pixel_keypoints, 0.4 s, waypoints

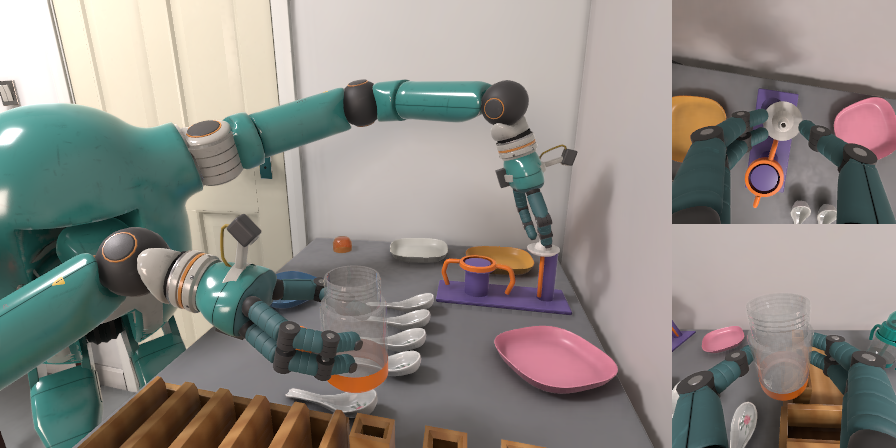R 12 100 374, 95 26 -17, -24 28 -93, 55, tips 0 -38 145, 12 33 146, -12 34 146. L 359 17 691, 36 91 19, -22 28 -93, 33, tips 0 25 145, 12 -25 146, -12 -25 146. Base. Camera 368, -5 -96 -28

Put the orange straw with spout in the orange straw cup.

R398601500518632483505681520t500534490i500472492m500472491 L685417500706519508700508492t500494500i500506500m500506500
